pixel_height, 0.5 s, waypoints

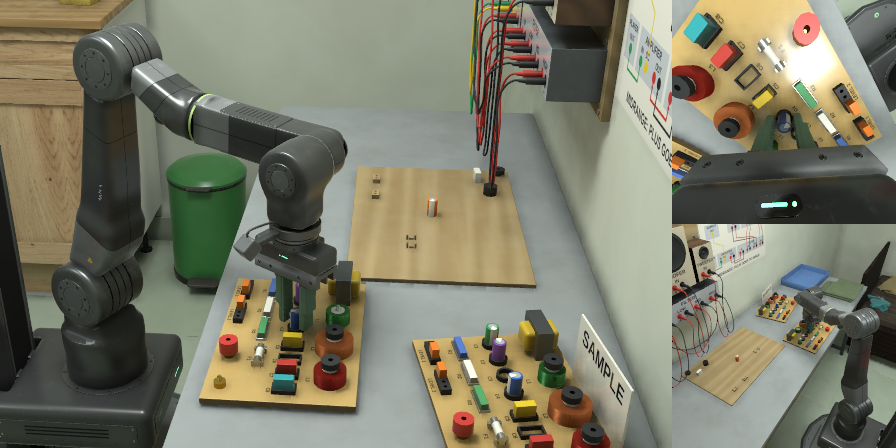R -50 698 1073, 0 100 0, -78 0 62, 27. Base. Camera 735, 0 46 89, 100 -1 0

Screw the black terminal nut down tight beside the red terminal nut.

R295305053 B500500500
